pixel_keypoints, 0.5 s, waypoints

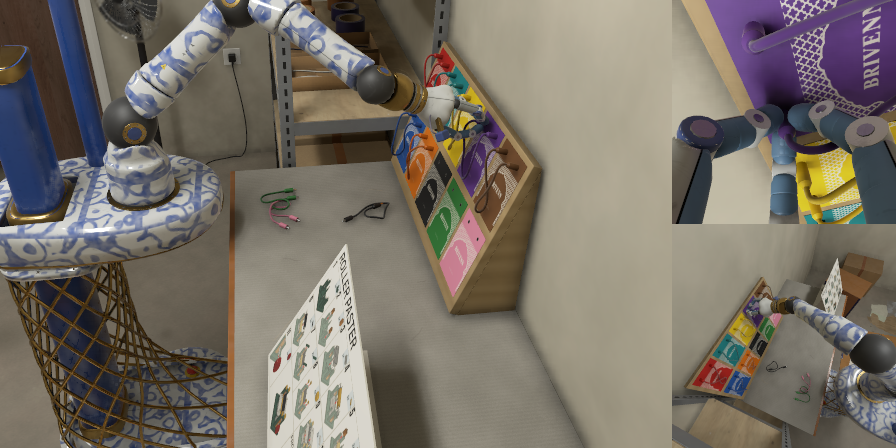R 300 -214 1411, 89 22 40, -43 13 89, 6, tips 0 -9 146, 9 6 146, -11 6 146. Base. Camera 963, -1 -82 -57

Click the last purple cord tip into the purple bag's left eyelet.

R597320500648344502641347498t500512493i484490490m517490490 B500500500
